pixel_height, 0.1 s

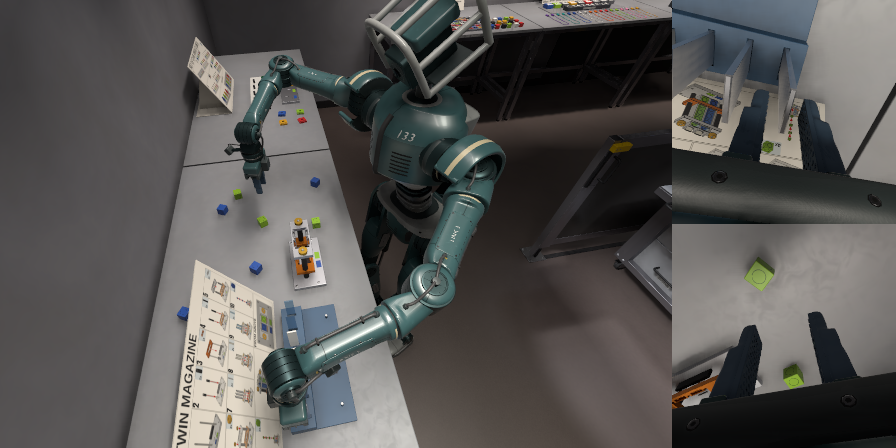R -271 749 862, 1 100 1, 7 -1 100, 40. L -92 771 180, 1 100 0, 19 0 -98, 26. Base. Camera 919, -1 74 67, 100 1 0

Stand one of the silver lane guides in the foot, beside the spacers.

L296405148500500500476 B500500500
